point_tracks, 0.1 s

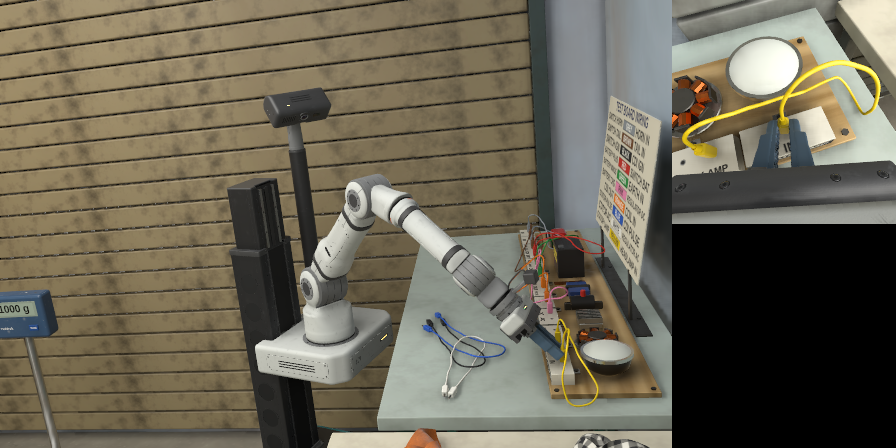R 449 258 1419, 73 67 -13, -42 28 -87, 11. Base. Camera 1534, -12 -96 -25
0: (511.2, 309.2, 1.435)
1: (557.4, 346.7, 1.433)
2: (555.2, 353.2, 1.406)
base: (0.000, 0.000, 0.000)

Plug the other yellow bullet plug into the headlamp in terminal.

0: (511.3, 309.4, 1.435)
1: (558.0, 345.2, 1.439)
2: (554.8, 355.0, 1.399)
